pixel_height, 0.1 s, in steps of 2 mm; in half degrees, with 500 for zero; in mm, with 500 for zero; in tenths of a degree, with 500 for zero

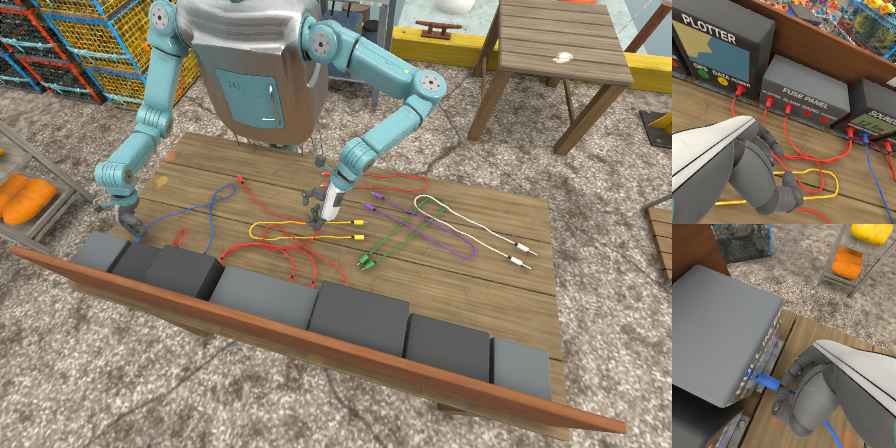R -630 817 448, 37 78 -50, -78 56 28, 0, tips 16 38 106, 19 53 108, 6 45 63. L -106 691 458, -79 56 23, -16 -56 81, 14, tips 17 -26 106, 17 -68 108, 7 -43 74. Base. Camera 1672, -2 86 51, 100 3 0

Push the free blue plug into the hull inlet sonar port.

R141239429499500500501t505523483i506477482m500500500 L303210491500500500501t500500500i500500500m500500500 B500500500
